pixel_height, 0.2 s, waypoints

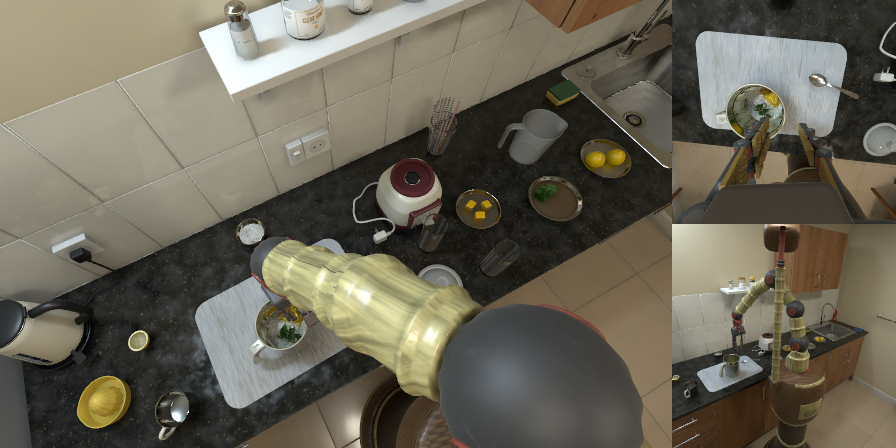R -124 824 189, -1 100 0, 81 1 59, 47. Base. Camera 1062, -5 90 42, 100 5 0

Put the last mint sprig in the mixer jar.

R320291238500487499500 B500500500
